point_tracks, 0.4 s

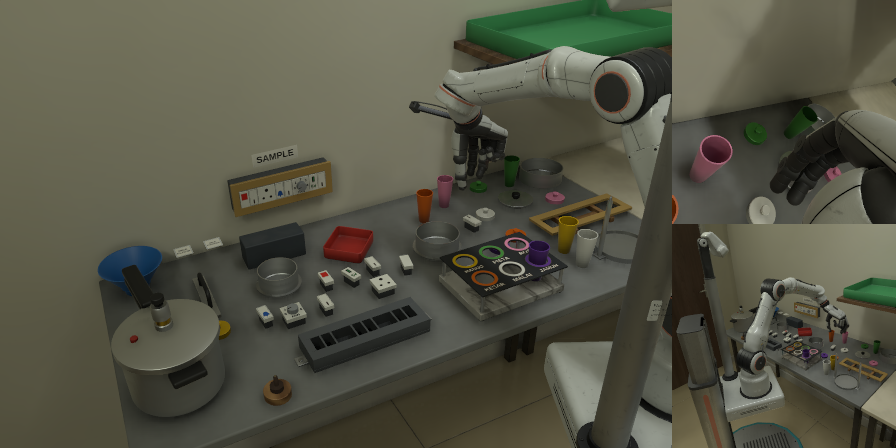R 334 -121 1513, 5 86 50, 57 -44 70, 56, tips 21 28 177, 34 105 178, 9 105 178, -14 57 93, -31 56 84. Base. Camera 842, -6 -85 -52
0: (471.0, 129.7, 1.453)
1: (461.7, 180.7, 1.486)
2: (474.4, 169.2, 1.539)
3: (0.021, 0.028, 0.177)
4: (0.034, 0.105, 0.178)
5: (0.009, 0.105, 0.178)
6: (-0.014, 0.057, 0.093)
7: (-0.031, 0.056, 0.084)
base: (0.000, 0.000, 0.000)

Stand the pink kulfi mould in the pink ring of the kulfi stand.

0: (449.9, 123.0, 1.538)
1: (441.6, 171.3, 1.573)
2: (453.5, 160.2, 1.627)
6: (-0.014, 0.058, 0.093)
7: (-0.030, 0.056, 0.084)
